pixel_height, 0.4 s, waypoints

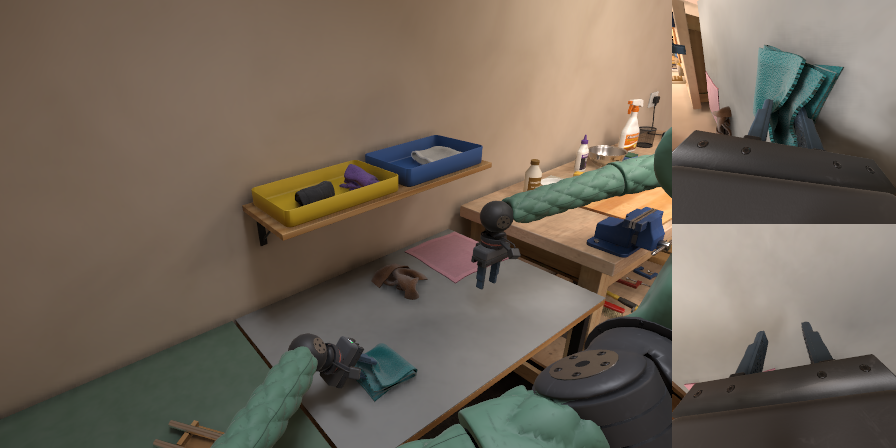R 398 743 1097, -6 100 -4, -82 -7 -57, 48. L 27 815 846, 65 64 41, -54 77 -34, 32. Camera 856, -3 43 90, 100 6 0

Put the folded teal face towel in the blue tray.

R486281114500500500500 L366367043500500501500
